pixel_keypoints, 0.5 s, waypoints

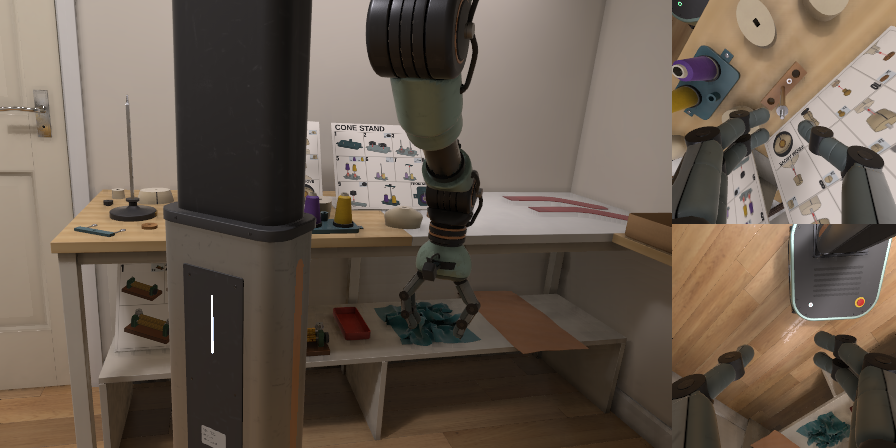R 171 170 855, -6 96 27, -89 -17 42, 59, tips 0 -39 145, 12 38 146, -12 38 146. L -176 -239 1445, -6 96 27, -79 -21 57, 27, tips 0 23 145, 12 -22 147, -12 -22 147. Base. Camera 1151, 6 -96 -27

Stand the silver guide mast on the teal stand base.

R606548500622655499575637501t500500500i500500500m500500500 L438337510431398510445402508t500500500i500500500m500500500 B500500500
